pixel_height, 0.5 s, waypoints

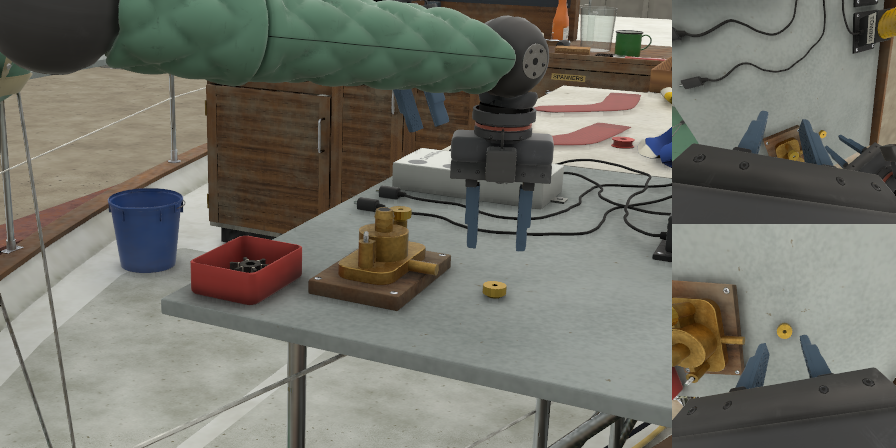R 191 351 1103, 1 100 0, 98 0 -17, 44. L 126 259 1338, 33 93 -15, 56 -32 -77, 44. Camera 424, 0 29 96, 100 -2 0

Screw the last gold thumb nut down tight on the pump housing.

R493284014499500501500 L426119164500500500500
